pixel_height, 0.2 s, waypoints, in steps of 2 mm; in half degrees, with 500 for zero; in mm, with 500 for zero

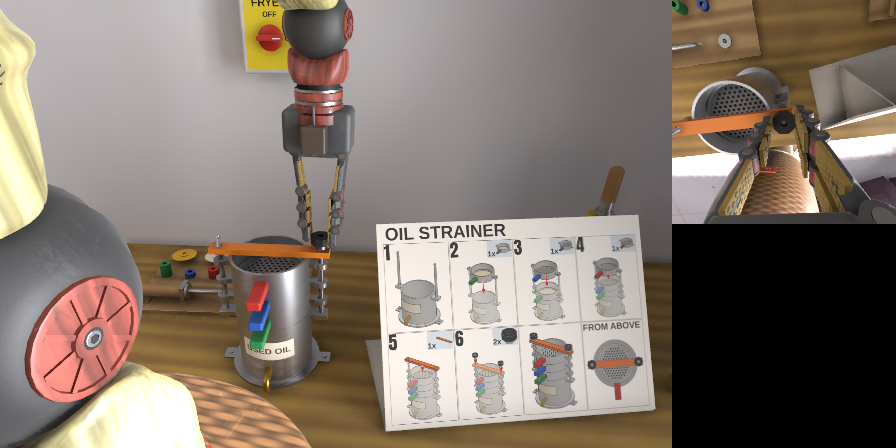R -22 283 561, 0 100 0, 99 0 -15, 27. Camera 1301, 0 44 90, 100 0 0

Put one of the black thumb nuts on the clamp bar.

R319228509500499500515
